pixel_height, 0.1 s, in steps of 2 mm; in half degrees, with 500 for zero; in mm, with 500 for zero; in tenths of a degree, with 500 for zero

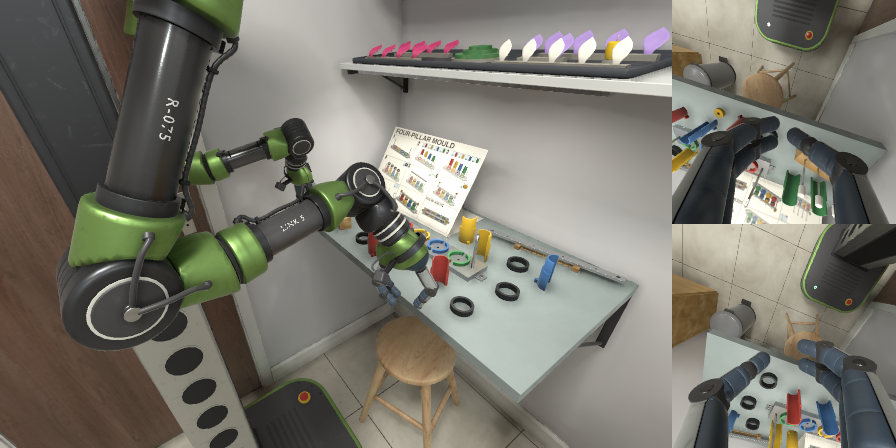R 99 448 453, 10 99 3, -86 7 51, 30, tips 0 -24 145, 12 23 147, -12 23 147. L -107 465 872, 26 96 -6, -64 21 74, 8, tips 0 12 143, 12 -13 145, -12 -13 145. Base. Camera 1484, -4 52 85, 100 8 0

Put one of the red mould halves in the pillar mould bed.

R405297518500500500501t500500500i500500500m500500500 L332214504478445485492t500499500i500502499m500502499 B500500500
